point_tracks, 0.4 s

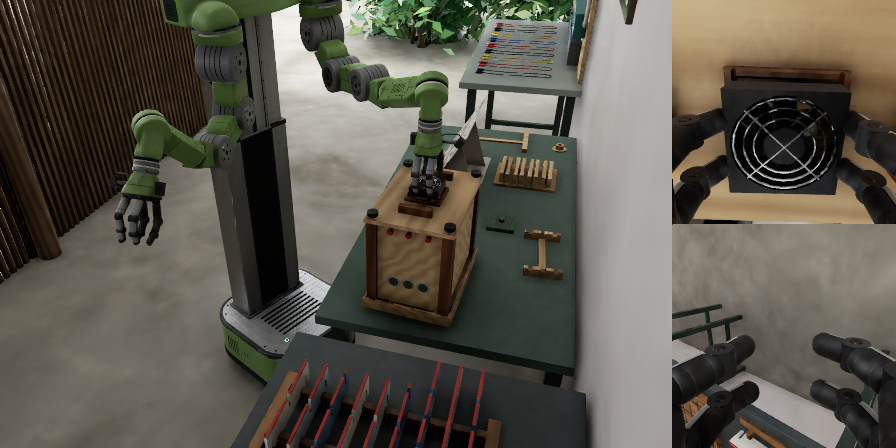R -459 32 1354, -13 99 -2, 25 5 97, 37, tips 18 -26 147, 18 27 146, -18 26 147, -18 -26 146. L 243 -113 1564, 4 84 54, -39 51 -77, 73, tips 19 45 146, 18 -44 146, -18 -44 146, -18 44 146. Base. Camera 1085, -4 -84 -54
0: (142.7, 185.3, 1.356)
1: (128.2, 236.6, 1.326)
2: (142.5, 237.3, 1.382)
3: (0.018, -0.026, 0.147)
4: (0.018, 0.027, 0.146)
5: (-0.018, 0.026, 0.147)
6: (-0.018, -0.026, 0.146)
10: (428.4, 139.2, 1.499)
11: (421.7, 188.8, 1.528)
12: (431.0, 172.9, 1.599)
13: (0.019, 0.045, 0.146)
14: (0.018, -0.044, 0.146)
15: (-0.018, -0.044, 0.146)
16: (-0.018, 0.044, 0.146)
base: (0.000, 0.000, 0.000)

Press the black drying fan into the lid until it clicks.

0: (142.7, 185.4, 1.356)
1: (128.2, 236.7, 1.326)
2: (142.5, 237.4, 1.381)
3: (0.019, -0.027, 0.146)
4: (0.018, 0.027, 0.147)
10: (428.0, 143.9, 1.506)
11: (422.1, 191.9, 1.540)
12: (429.9, 178.4, 1.600)
13: (0.019, 0.003, 0.135)
14: (0.018, 0.015, 0.122)
15: (-0.018, 0.015, 0.122)
16: (-0.018, -0.015, 0.122)
